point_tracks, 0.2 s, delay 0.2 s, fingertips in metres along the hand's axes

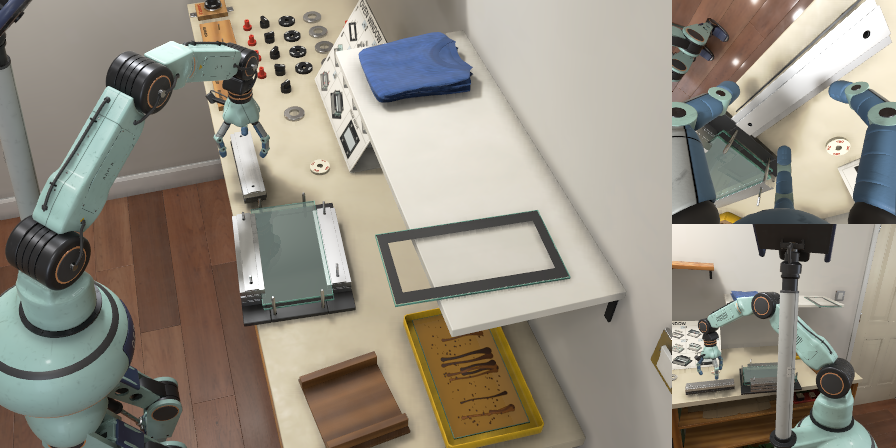R -236 -201 2075, -3 71 70, 85 -35 39, 97, tips 0 -56 147, 49 28 147, -49 29 147. Base. Camera 1491, -3 -68 -73
0: (240.1, 106.0, 1.990)
1: (221.8, 151.5, 2.052)
2: (262.8, 136.9, 2.098)
3 thumb: (0.000, -0.056, 0.147)
4 index: (0.049, 0.028, 0.147)
5 middle: (-0.049, 0.029, 0.147)
base: (0.000, 0.000, 0.000)

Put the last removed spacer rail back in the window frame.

0: (241.5, 103.6, 2.026)
1: (221.1, 143.1, 2.102)
2: (266.1, 137.5, 2.124)
3 thumb: (0.000, -0.057, 0.147)
